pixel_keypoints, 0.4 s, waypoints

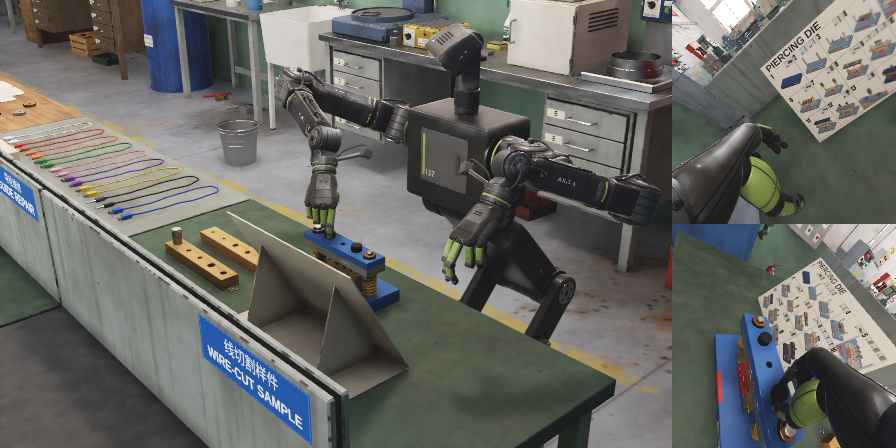R -14 17 1925, 3 91 41, -7 41 -91, 10, tips 15 30 124, 16 66 125, 6 44 64, -9 41 57, -21 40 52. L 259 91 1578, 3 91 41, 77 -28 57, 68, tips 15 -5 124, 24 -88 126, 6 -89 125, -10 -40 66, -21 -39 59. Base. Camera 939, -3 -91 -41

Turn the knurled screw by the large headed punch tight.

R492440500496507496490511503t501512497i501491497m500502498r499501499l500502499 L631484500642557499614576501t500501500i500499500m500500500r500500500l500500500 B500500500
